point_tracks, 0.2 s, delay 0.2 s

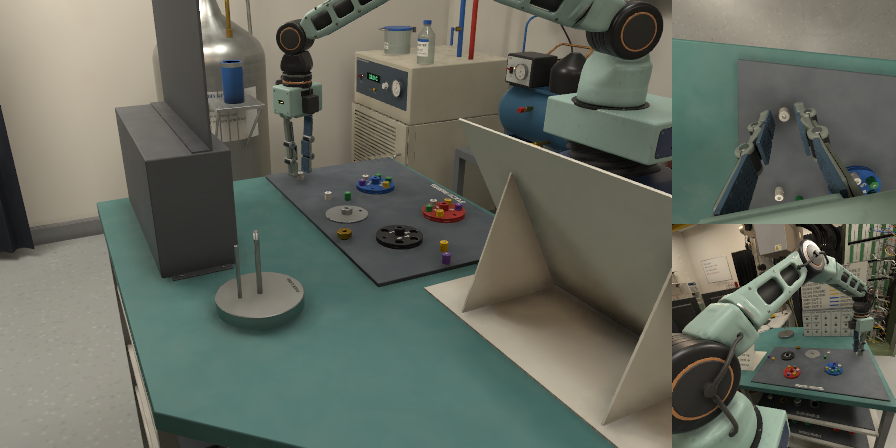R -82 -134 1348, 0 91 42, 70 -30 65, 29. Base. Camera 470, 0 -91 -41
0: (297.2, 111.9, 1.297)
1: (290.6, 166.6, 1.332)
2: (306.6, 161.5, 1.364)
base: (0.000, 0.000, 0.000)

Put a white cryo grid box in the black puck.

0: (297.2, 114.3, 1.299)
1: (294.2, 167.7, 1.341)
2: (303.1, 164.8, 1.358)
